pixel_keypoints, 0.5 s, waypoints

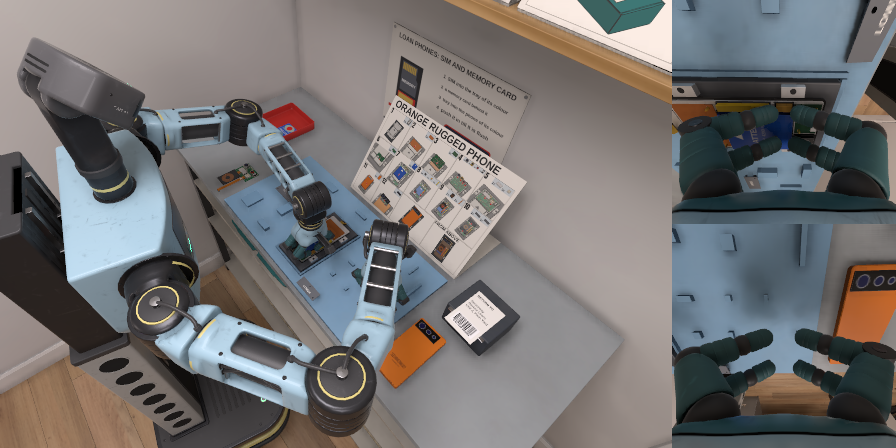R 96 166 928, -1 63 78, 62 62 -49, 18, tips 19 -17 109, 19 17 109, -19 17 109, -19 -17 109. L -73 65 1066, -9 53 84, -79 48 -39, 10, tips 19 13 109, 19 -13 108, -19 -10 109, -19 12 109. Base. Camera 900, 1 -63 -78

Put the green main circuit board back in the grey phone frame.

R546564500t500500500i500500500m500499500r500500500 L473495493466537492477527495t500500500i500499500m500497500r500501500 B500500500
